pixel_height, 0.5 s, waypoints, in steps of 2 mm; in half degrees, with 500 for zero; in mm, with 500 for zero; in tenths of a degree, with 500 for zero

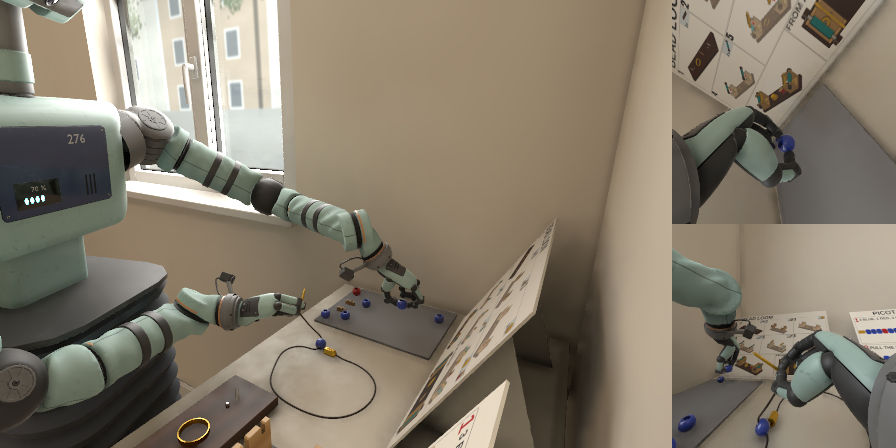R -65 346 632, 82 41 40, 57 -54 -62, 0, tips 14 34 90, 16 44 92, 5 38 53. L 142 385 718, 10 96 26, -94 1 33, 7, tips 15 -25 90, 15 -53 91, 5 -37 57. Base. Camera 1242, 0 27 96, 100 0 0

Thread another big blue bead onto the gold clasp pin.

Rt502510494i501490494m500500499 L353287452462486514493t501494498i501505498m500500497 B500500500
